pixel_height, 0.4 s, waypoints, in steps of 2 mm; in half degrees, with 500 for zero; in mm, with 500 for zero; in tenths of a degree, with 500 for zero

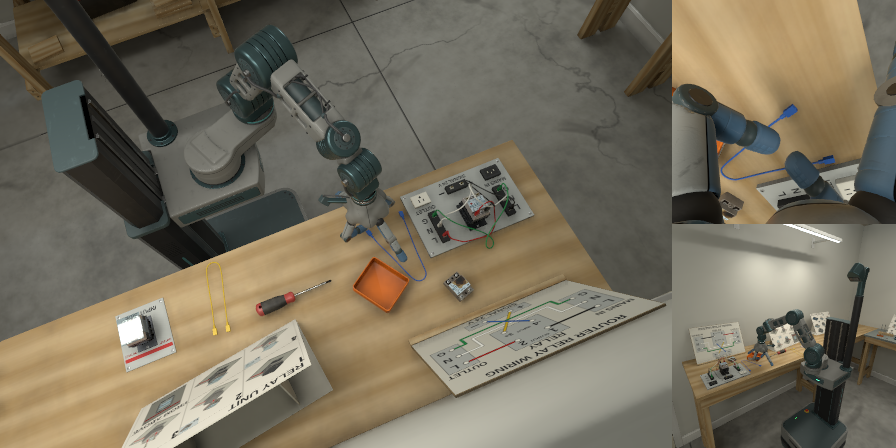R 8 1083 431, 7 99 -10, 77 0 64, 14, tips 0 -18 126, 123 0 139, 0 15 126, -123 0 139. Base. Camera 1996, -7 92 38, 100 7 0

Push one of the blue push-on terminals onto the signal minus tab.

R369226456500500500502t500501502i487500510m500503502r497500497 B500500500
